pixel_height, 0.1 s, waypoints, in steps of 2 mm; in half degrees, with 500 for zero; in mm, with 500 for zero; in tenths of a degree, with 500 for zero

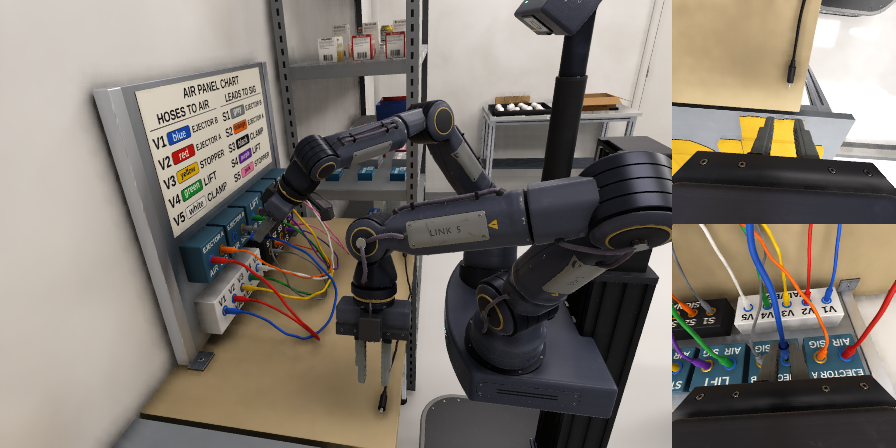R -193 376 796, -63 77 15, -23 0 -97, 13. L 24 486 479, -6 97 -25, 97 0 -23, 26. Base. Camera 1441, -3 42 91, 100 7 0

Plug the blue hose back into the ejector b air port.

R259234532500499500487 L373374478501501500500 B500500500
